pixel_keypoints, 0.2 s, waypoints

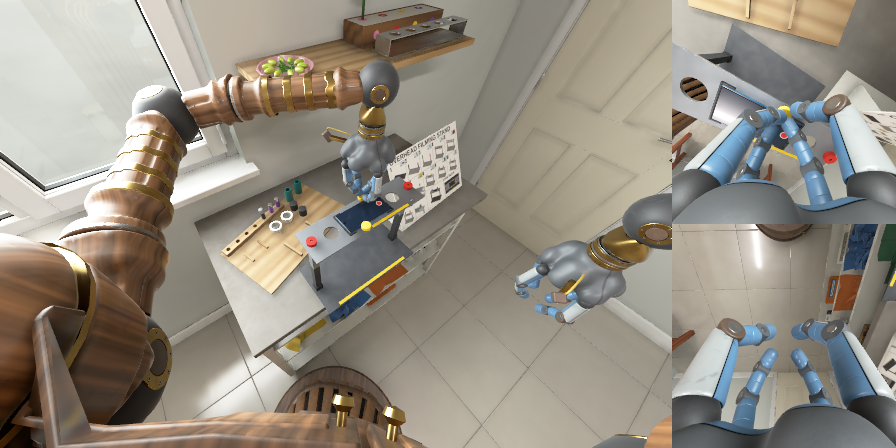R 481 169 580, 0 61 79, 19 -78 60, 38, tips 0 -29 179, 28 0 179, 0 29 178, -28 0 179. L 76 -97 697, -2 60 80, -38 -74 55, 31, tips 0 26 177, 8 0 178, 0 -25 177, -8 0 178. Base. Camera 811, 0 -61 -79

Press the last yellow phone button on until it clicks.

R740570500705624496697586503t500500500i501500500m500499499r501500500 L530396500523440497528455503t500499502i498500501m500501502r502500501 B500500500
